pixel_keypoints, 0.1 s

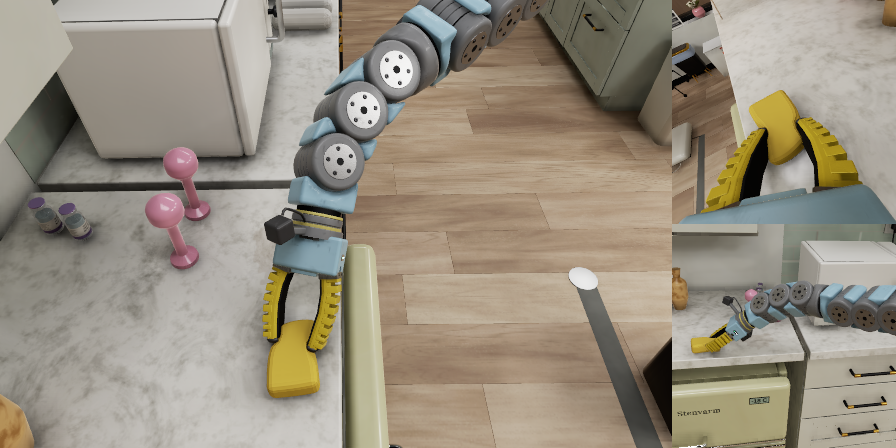R -51 144 578, -18 98 -3, -97 -17 18, 35. Base. Camera 1394, -2 -67 -74

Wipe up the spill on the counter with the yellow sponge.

R477529500495685494423659506 B500500500
